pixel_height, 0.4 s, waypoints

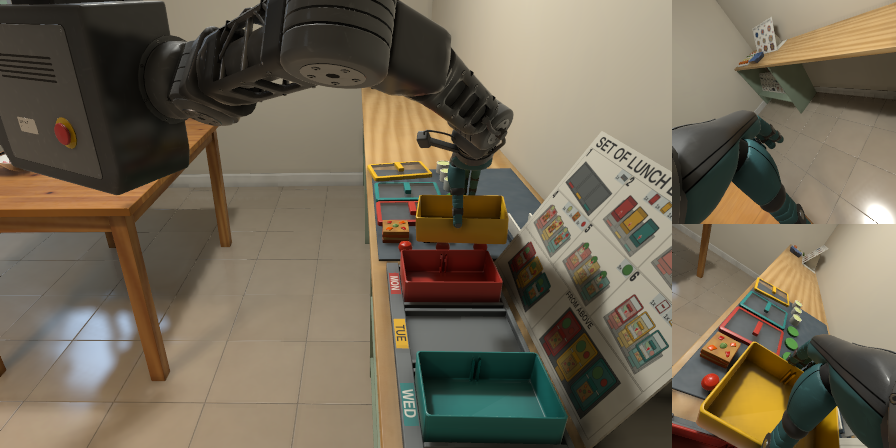R 218 376 815, 0 100 0, 21 0 98, 96, tips 15 -17 121, 21 109 123, 4 106 125, -13 106 121. L -552 258 1334, 0 100 0, -51 0 -86, 96, tips 15 12 123, 21 -106 124, 4 -106 125, -13 -107 122. Base. Camera 495, -1 44 90, 100 3 0

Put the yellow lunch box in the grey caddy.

R457206120500500500498t500521505i499489503m500495501r501497501 L138097237 B501499369
